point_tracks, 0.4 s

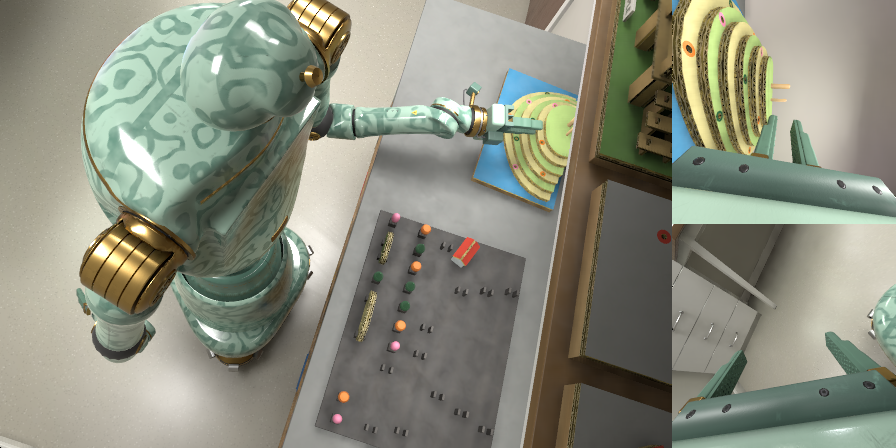R -603 169 1383, -63 -43 65, 76 -13 64, 110. L 441 -216 1186, 99 7 14, 15 -14 -98, 20. Base. Camera 1945, 11 -34 -93
0: (120.4, 312.6, 1.305)
1: (77.1, 293.2, 1.341)
2: (128.8, 282.8, 1.425)
10: (481.2, 121.2, 1.169)
11: (536.8, 123.4, 1.166)
12: (527.6, 129.2, 1.206)
base: (0.000, 0.000, 0.000)

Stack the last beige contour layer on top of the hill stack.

10: (479.7, 138.5, 1.130)
11: (533.0, 163.2, 1.118)
12: (524.4, 162.7, 1.163)
